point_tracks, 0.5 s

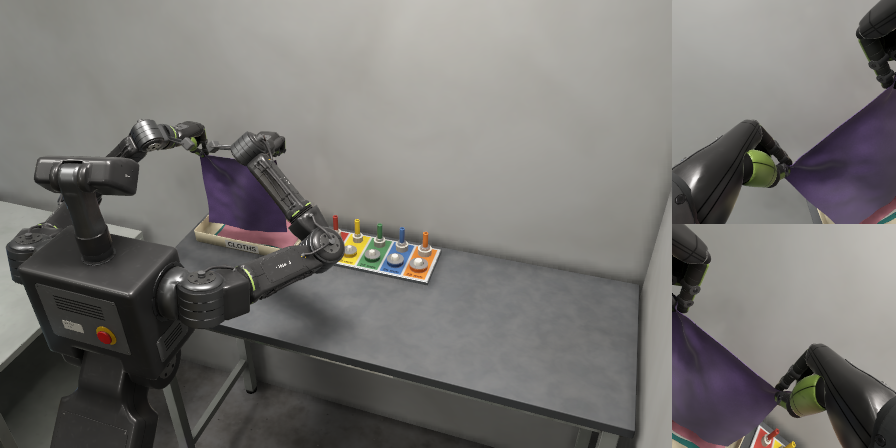R -180 -167 1766, 12 51 85, 17 -85 49, 0, tips 12 36 124, 17 47 124, 7 45 63, -11 43 56, -22 42 51. L -365 -198 1826, 24 52 82, -41 82 -41, 0, tips 9 -42 124, 17 -50 125, 7 -45 62, -10 -43 56, -22 -42 51. Base. Camera 1172, -5 -82 -57
0: (258.2, 132.8, 1.664)
1: (267.2, 163.9, 1.761)
2: (268.9, 157.9, 1.770)
3: (0.012, 0.036, 0.124)
4: (0.017, 0.047, 0.124)
5: (0.007, 0.045, 0.063)
6: (-0.011, 0.043, 0.056)
7: (-0.022, 0.042, 0.051)
10: (185.1, 123.5, 1.728)
11: (201.7, 154.3, 1.822)
12: (205.2, 148.7, 1.830)
13: (0.009, -0.042, 0.124)
14: (0.017, -0.050, 0.125)
15: (0.007, -0.045, 0.062)
16: (-0.010, -0.043, 0.056)
17: (-0.022, -0.042, 0.051)
base: (0.000, 0.000, 0.000)

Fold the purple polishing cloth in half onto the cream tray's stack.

0: (258.4, 132.8, 1.663)
1: (267.4, 164.0, 1.760)
2: (269.1, 157.9, 1.770)
3: (0.017, 0.052, 0.119)
4: (0.020, 0.033, 0.119)
6: (-0.011, 0.044, 0.055)
10: (185.2, 123.5, 1.728)
11: (201.8, 154.3, 1.822)
12: (205.3, 148.7, 1.830)
13: (0.016, -0.057, 0.119)
14: (0.019, -0.034, 0.118)
